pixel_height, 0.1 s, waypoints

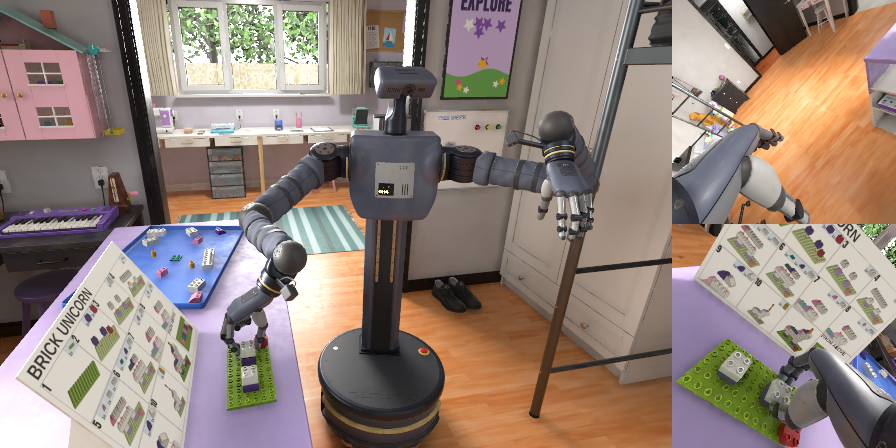R -193 566 713, 0 100 -1, -96 -1 -27, 26, tips 16 26 125, 24 67 125, 6 67 125, -10 43 55, -22 42 51. L 475 311 802, 0 100 0, 5 0 100, 96, tips 15 12 123, 21 -106 124, 4 -106 125, -13 -107 122, -28 -104 102. Base. Camera 614, 0 36 93, 100 0 0

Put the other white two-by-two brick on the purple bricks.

R247349035501501500486t503526491i499486496m500489496r500500500l500500500 L552224303500500500500 B500500501
